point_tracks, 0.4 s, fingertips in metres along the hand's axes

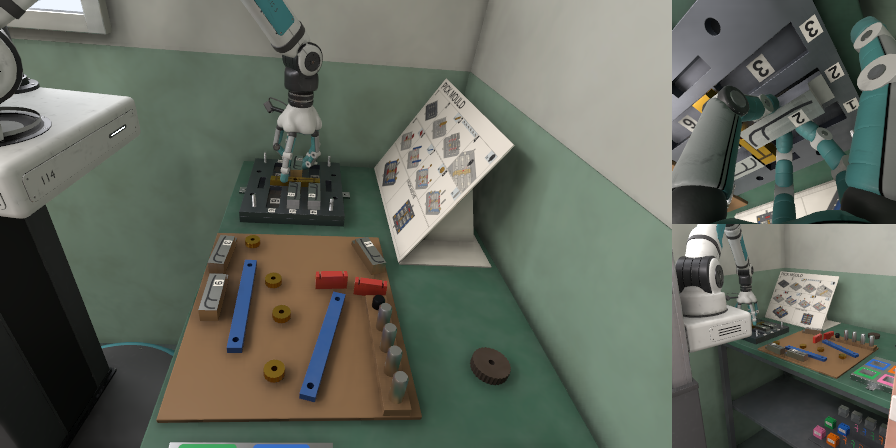R -96 -158 1008, -9 82 56, 100 5 8, 25, tips 0 -21 146, 89 -29 145, 12 16 145, -11 16 146, -89 -29 145. Base. Camera 502, 8 -82 -56
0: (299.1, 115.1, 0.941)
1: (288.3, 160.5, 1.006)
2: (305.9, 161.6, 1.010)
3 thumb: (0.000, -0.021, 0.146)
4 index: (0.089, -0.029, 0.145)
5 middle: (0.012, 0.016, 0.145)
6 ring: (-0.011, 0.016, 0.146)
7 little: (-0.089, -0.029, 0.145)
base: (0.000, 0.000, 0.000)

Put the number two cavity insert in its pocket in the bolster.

0: (299.0, 117.4, 0.944)
1: (291.2, 162.7, 1.010)
2: (303.0, 163.5, 1.012)
3 thumb: (0.000, 0.002, 0.132)
5 middle: (0.007, -0.003, 0.135)
6 ring: (-0.007, -0.003, 0.136)
